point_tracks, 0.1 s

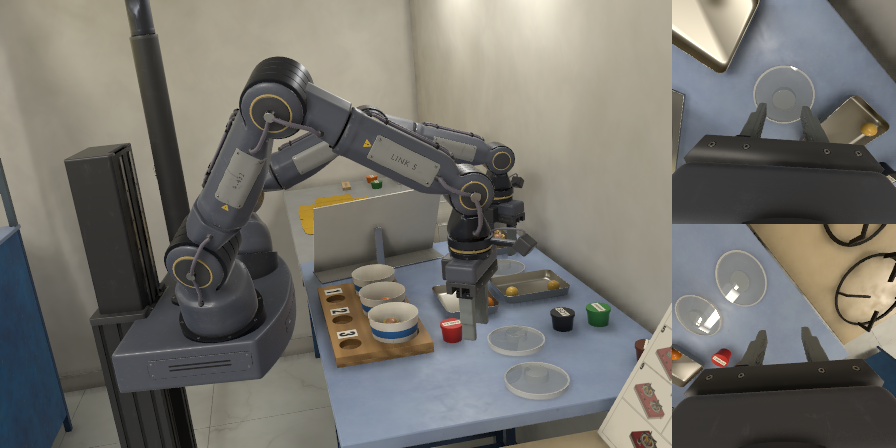R 224 160 1046, 12 95 29, -50 31 -81, 49. L 401 58 1588, 11 95 29, 64 15 -76, 49. Base. Camera 1472, -11 -95 -29
0: (470.3, 252.8, 1.010)
1: (481.5, 313.6, 1.074)
2: (467.5, 332.6, 1.018)
10: (498.0, 199.4, 1.553)
11: (512.1, 249.5, 1.562)
12: (488.4, 244.4, 1.614)
base: (0.000, 0.000, 0.000)

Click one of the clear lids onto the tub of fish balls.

0: (470.3, 252.8, 1.010)
1: (481.4, 313.6, 1.074)
2: (467.4, 332.6, 1.018)
10: (498.5, 205.6, 1.558)
11: (512.6, 255.5, 1.567)
12: (489.0, 250.2, 1.619)
